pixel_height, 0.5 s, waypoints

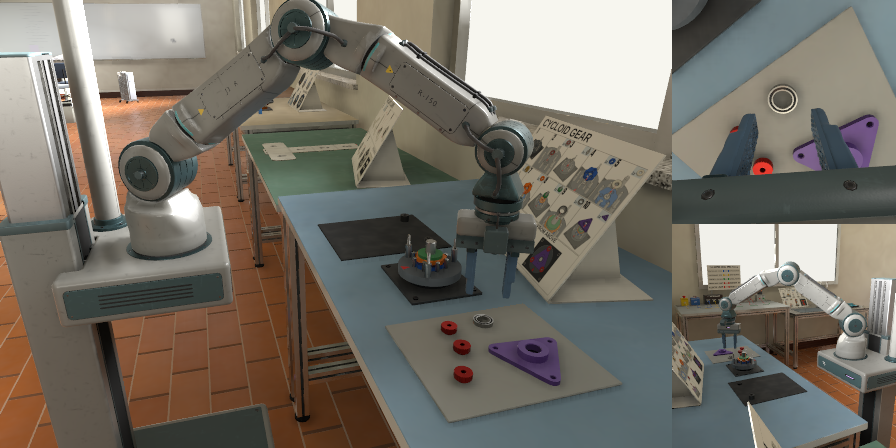R 239 370 679, 0 100 0, 97 0 -25, 44. Base. Camera 441, 0 36 93, 100 1 0

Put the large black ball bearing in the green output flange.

R483314018500500500500 B500500500
